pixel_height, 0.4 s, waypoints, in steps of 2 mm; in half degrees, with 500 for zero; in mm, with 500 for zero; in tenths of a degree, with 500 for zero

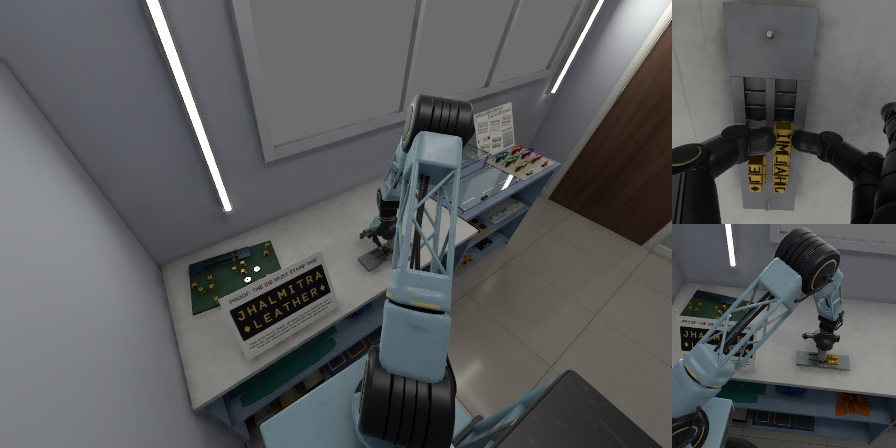R 203 894 787, 2 100 0, -55 1 83, 14, tips 0 -20 159, 30 106 171, 0 17 160, -30 105 171. Base. Camera 1731, 0 69 72, 100 0 0

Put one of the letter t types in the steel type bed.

R380245425500500500501t500499499i500518487m500501500r500518487 B500500500
